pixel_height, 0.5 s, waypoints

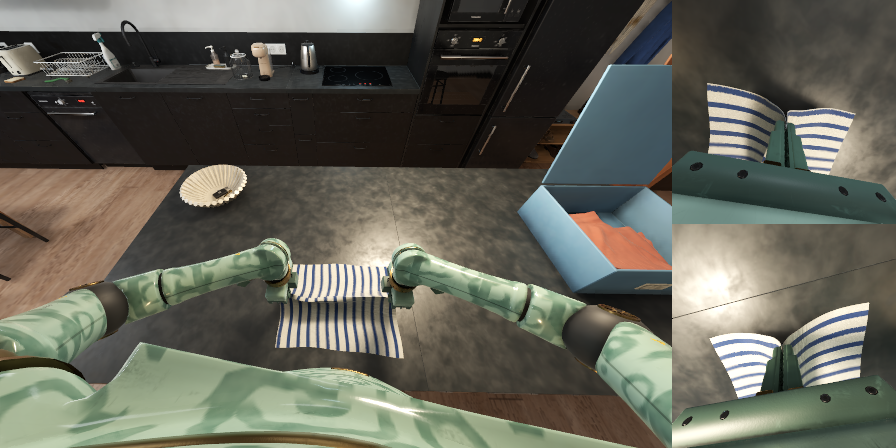R 164 640 256, 0 100 4, -3 4 -100, 2. L -146 640 270, 0 100 4, 3 -4 100, 2. Base. Head 10 50. Camera 713, 0 77 64, 100 0 0

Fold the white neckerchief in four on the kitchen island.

R394282128516500499501 L284278127516500499498 B500500500
